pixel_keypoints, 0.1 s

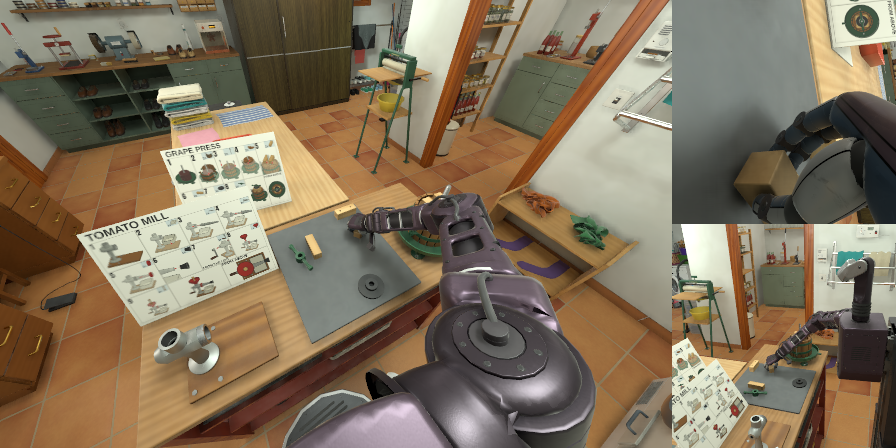R 87 29 864, 21 34 92, -87 -36 33, 25, tips 13 21 104, 20 58 106, 5 59 105, -8 33 53, -17 33 48. Base. Camera 1532, 0 -67 -74

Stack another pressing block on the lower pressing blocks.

R517493500525512503518508497t502521493i499488497m500490496r500500498l500500497 B500500500
